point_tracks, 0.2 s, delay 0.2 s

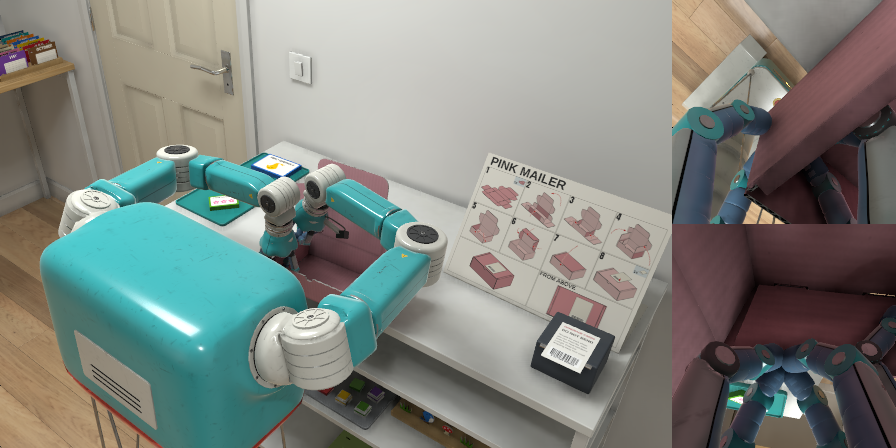R -84 28 1533, -29 53 80, -94 -1 -34, 4, tips 0 -9 122, 7 0 120, 0 9 120, -7 0 122. L -133 112 1493, -6 79 60, 57 -47 68, 27, tips 0 22 122, 20 0 121, 0 -19 121, -23 0 122. Base. Camera 968, 1 -83 -56
0: (313.0, 206.9, 1.438)
1: (304.5, 234.7, 1.537)
2: (294.7, 234.7, 1.529)
3: (0.000, -0.009, 0.122)
4: (0.007, 0.000, 0.120)
5: (0.000, 0.009, 0.120)
6: (-0.007, 0.000, 0.122)
10: (277.7, 230.6, 1.420)
11: (283.7, 266.2, 1.509)
12: (270.9, 276.9, 1.477)
13: (0.000, 0.022, 0.122)
14: (0.020, 0.000, 0.121)
15: (0.000, -0.019, 0.121)
16: (-0.023, 0.000, 0.122)
base: (0.000, 0.000, 0.000)

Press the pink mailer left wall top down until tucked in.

0: (313.6, 214.2, 1.451)
1: (305.2, 242.4, 1.548)
2: (297.1, 242.5, 1.542)
3: (0.000, -0.007, 0.121)
4: (0.005, 0.000, 0.120)
5: (0.000, 0.005, 0.121)
6: (-0.005, 0.000, 0.121)
10: (277.5, 230.9, 1.422)
11: (283.3, 266.6, 1.510)
12: (270.4, 277.2, 1.478)
13: (0.000, 0.021, 0.122)
14: (0.019, 0.000, 0.122)
15: (0.000, -0.019, 0.122)
16: (-0.020, 0.000, 0.122)
